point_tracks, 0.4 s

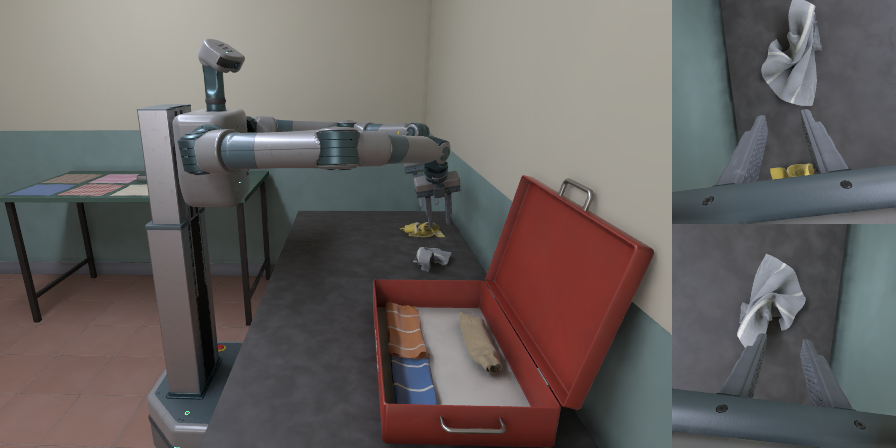R 328 -9 1462, 19 77 61, 98 -16 -10, 44. L 337 -78 1670, 16 99 -4, -98 16 10, 44. Base. Camera 625, -1 -95 -31
0: (436.3, 189.2, 1.389)
1: (428.1, 221.6, 1.465)
2: (448.5, 218.4, 1.459)
10: (422.4, 169.1, 1.674)
11: (419.1, 203.0, 1.673)
12: (436.6, 200.1, 1.666)
base: (0.000, 0.000, 0.000)

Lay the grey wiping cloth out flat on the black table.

0: (436.0, 193.1, 1.407)
1: (429.4, 224.8, 1.483)
2: (448.9, 223.9, 1.466)
10: (419.9, 170.2, 1.670)
11: (417.5, 204.3, 1.668)
12: (434.2, 201.1, 1.675)
